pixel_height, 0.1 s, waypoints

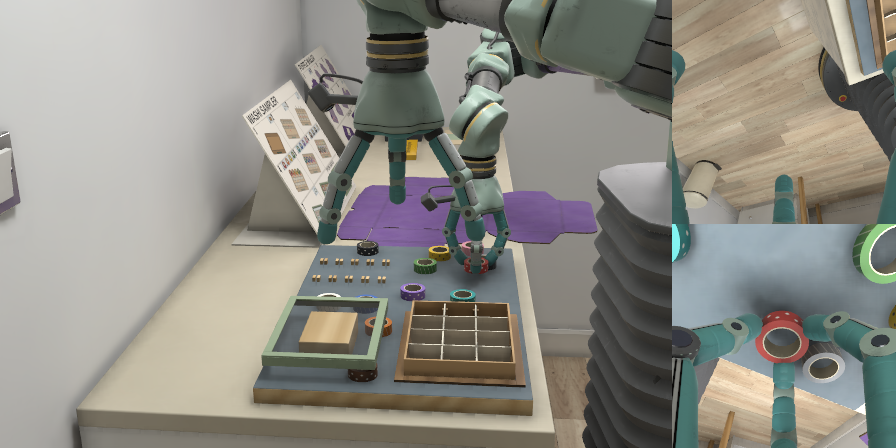R 217 521 1333, 0 100 0, 15 0 99, 34, tips 0 -26 146, 21 12 146, -22 13 146. L 55 269 815, 0 100 0, 4 0 100, 142, tips 0 82 147, 71 -41 147, -71 -41 147. Base. Camera 578, -1 32 95, 100 4 0

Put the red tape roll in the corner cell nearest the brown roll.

R466264070502500501486t500507498i491495496m509495496 L399214310500500500500 B500500500
